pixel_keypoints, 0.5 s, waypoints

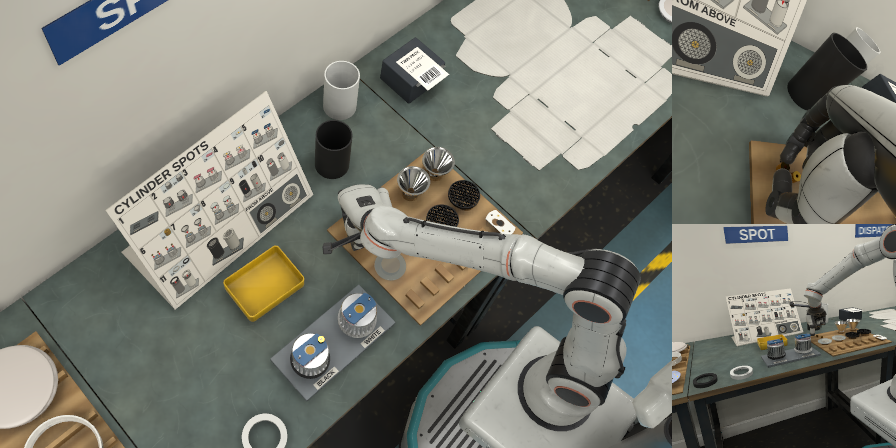R 35 17 1728, -4 44 90, -24 -88 42, 0, tips 24 51 154, 26 81 156, 9 62 93, -14 59 82, -31 59 75. Base. Camera 1566, 4 -45 -89

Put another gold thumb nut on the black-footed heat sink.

R511489462510530465506520464t500503499i500497499m500502498r499501499l500500499
